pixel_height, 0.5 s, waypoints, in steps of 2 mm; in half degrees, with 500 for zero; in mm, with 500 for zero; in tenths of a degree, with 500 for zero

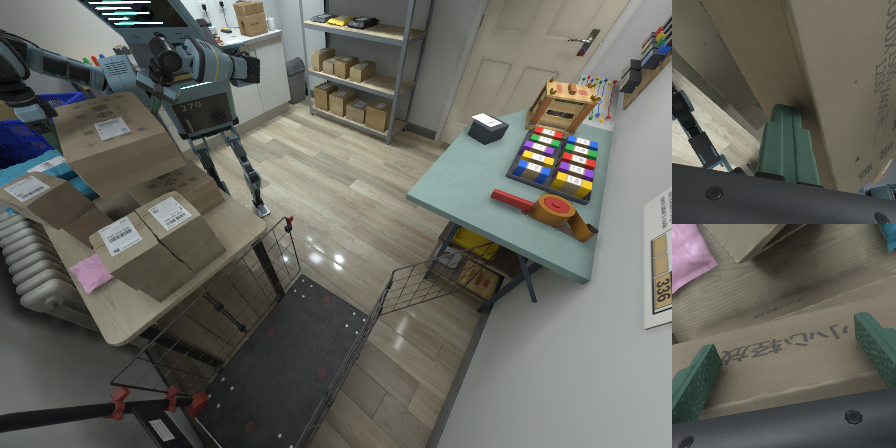R -873 395 670, -9 100 0, -67 -6 74, 104. L -664 389 861, -62 78 -8, -78 -62 -7, 0. Base. Camera 1490, -1 77 64, 100 2 0

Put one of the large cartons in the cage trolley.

R062138550500500500499 L149108554497500505500 B520505504
